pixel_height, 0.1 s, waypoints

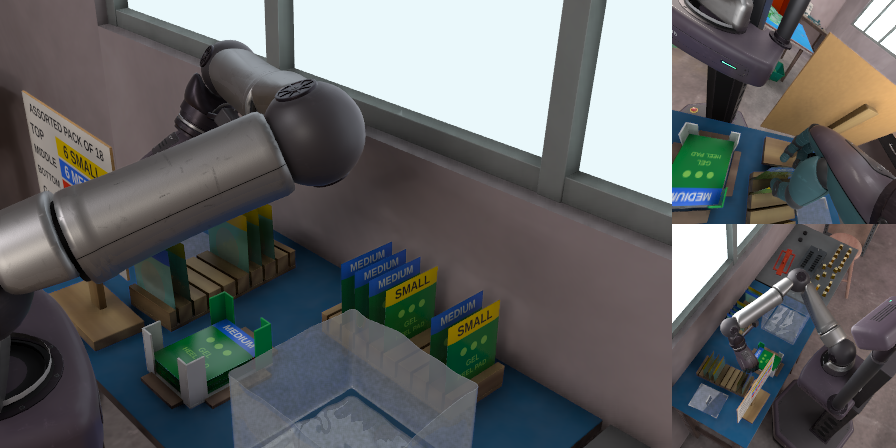R -229 544 986, 6 100 -5, -94 4 -33, 14, tips 15 26 124, 15 68 125, 6 43 74, -10 40 66, -21 39 60. Base. Camera 707, 0 48 88, 100 -1 0

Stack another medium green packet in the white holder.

R153222166503459506499t500500500i501500500m500500500r500499499l500500500 B499500500
